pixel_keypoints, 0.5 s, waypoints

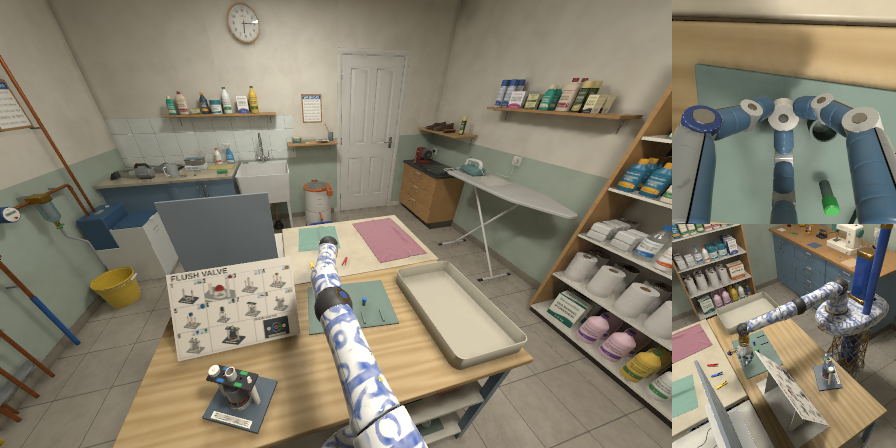R -41 273 1026, -5 76 65, 97 20 -16, 20, tips 0 -18 146, 15 9 146, -17 9 146. Base. Camera 1624, 0 -86 -51

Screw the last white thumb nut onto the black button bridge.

R483577302478609302484607317t500510496i487493493m513493493 B500500500
